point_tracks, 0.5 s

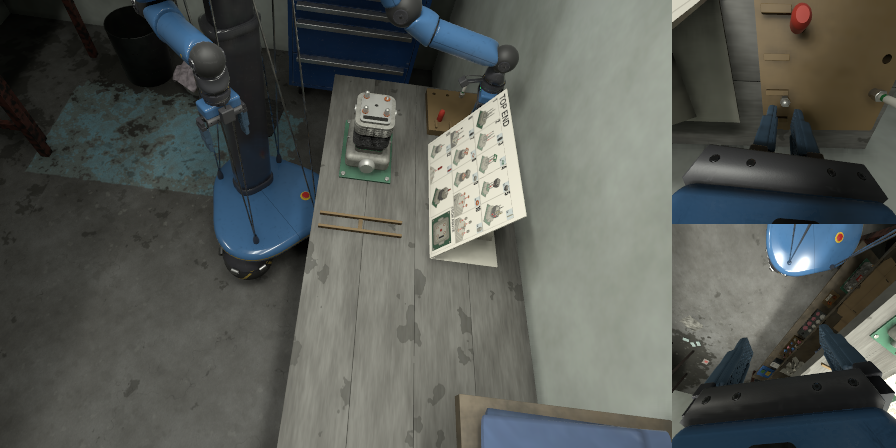R -283 -227 1105, -2 58 82, 78 -50 37, 94. L 457 -352 1388, -8 51 86, 24 -82 51, 22. Base. Camera 1046, 8 -51 -86
0: (216.6, 97.9, 1.007)
1: (206.8, 145.2, 1.084)
2: (245.2, 126.5, 1.126)
10: (489.2, 86.7, 1.285)
11: (475.3, 111.0, 1.399)
12: (474.4, 119.9, 1.377)
base: (0.000, 0.000, 0.000)

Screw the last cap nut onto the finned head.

0: (216.6, 98.0, 1.007)
1: (206.8, 145.2, 1.084)
2: (245.2, 126.5, 1.126)
10: (485.6, 94.1, 1.310)
11: (472.2, 117.4, 1.423)
12: (471.2, 126.2, 1.402)
